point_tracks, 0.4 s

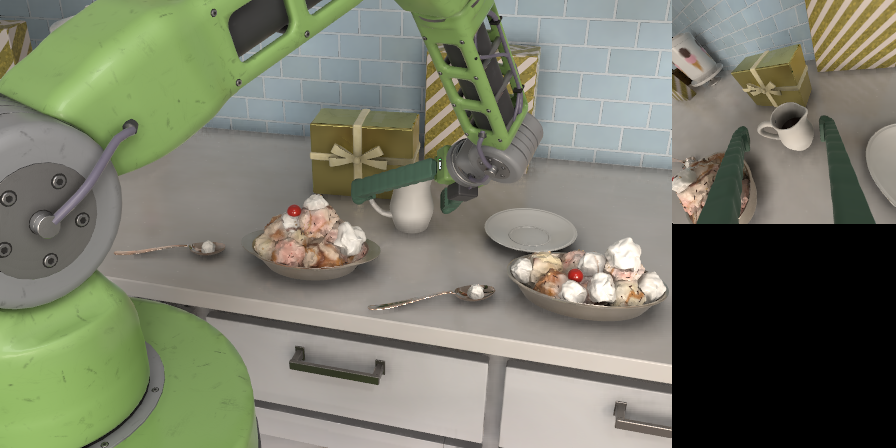R 114 -47 1289, -33 18 93, 94 9 32, 140. Camera 644, -3 -88 -48
0: (435.3, 178.9, 1.178)
1: (358.6, 190.2, 1.264)
2: (445.7, 200.1, 1.315)

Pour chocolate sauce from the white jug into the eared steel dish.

0: (431.6, 180.9, 1.188)
1: (366.2, 192.8, 1.280)
2: (433.4, 200.2, 1.319)
